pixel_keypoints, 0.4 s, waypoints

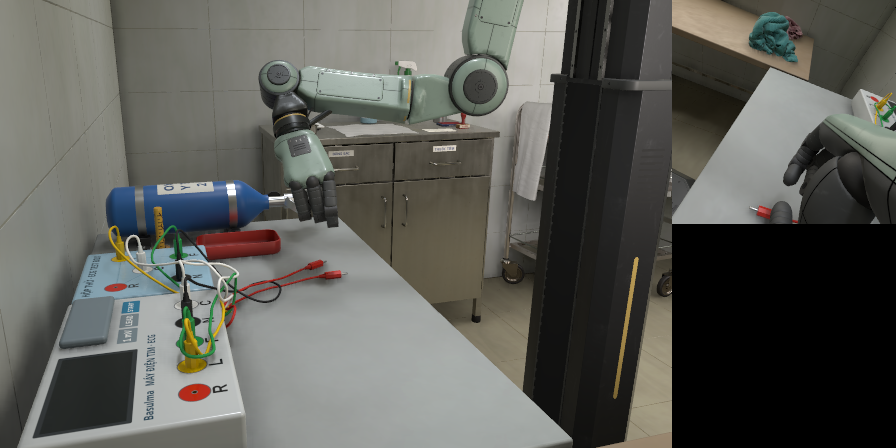R -9 -1 1011, 24 90 36, 14 34 -93, 10, tips 22 36 129, 23 77 131, 8 52 89, -14 48 79. Base. Camera 385, 0 -96 -29

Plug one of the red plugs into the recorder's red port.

R456451517491530514494540509t500499500i500500500m500500500r500500500 B500500500
